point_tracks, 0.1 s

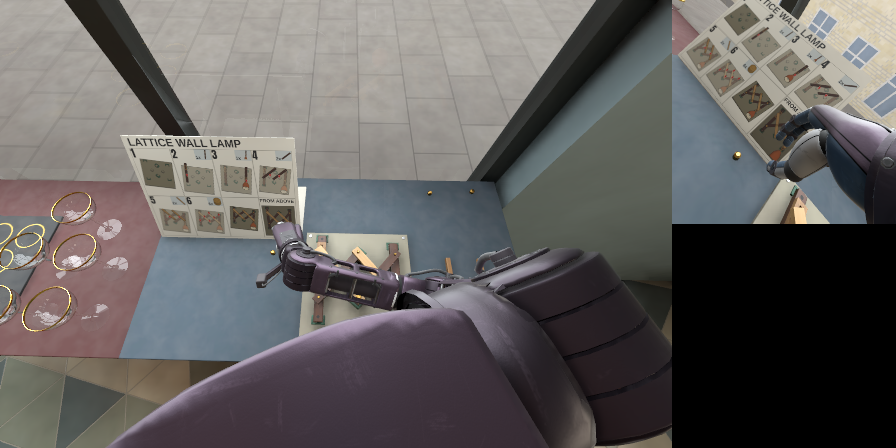R -136 49 686, -18 29 94, -31 -93 22, 28, tips 13 19 105, 20 60 105, 6 60 105, -8 34 56, -18 33 50. Base. Head -22 63. Camera 749, 0 -45 -89
0: (281.0, 230.0, 0.573)
1: (283.6, 251.6, 0.681)
2: (278.6, 233.5, 0.692)
3: (0.013, 0.019, 0.105)
4: (0.020, 0.060, 0.105)
5: (0.006, 0.060, 0.105)
6: (-0.008, 0.034, 0.056)
7: (-0.018, 0.033, 0.050)
base: (0.000, 0.000, 0.000)
head: (-0.390, 1.098)

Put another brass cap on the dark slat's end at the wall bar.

0: (260.7, 223.9, 0.609)
1: (269.8, 250.2, 0.710)
2: (267.2, 233.2, 0.728)
3: (0.013, 0.019, 0.104)
7: (-0.018, 0.033, 0.049)
